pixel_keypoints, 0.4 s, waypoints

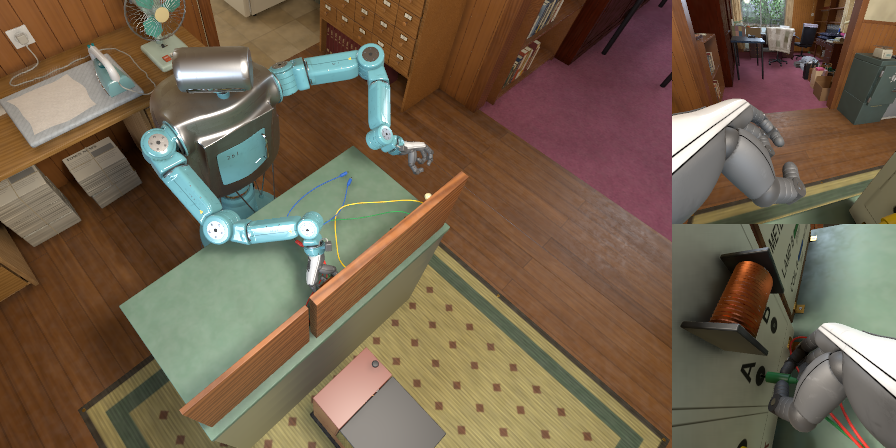R -2 202 1270, 72 60 36, -67 73 12, 1, tips 16 34 106, 19 56 108, 7 45 63. L 316 -192 1455, 48 79 39, -68 61 -39, 14, tips 17 -26 107, 17 -68 108, 6 -43 75. Base. Camera 1294, 4 -51 -86

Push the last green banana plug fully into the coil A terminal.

R472565499502596499499600498t504519489i504482488m500500501 L574373500584422499592412502t500500500i500500500m500500499 B500499500
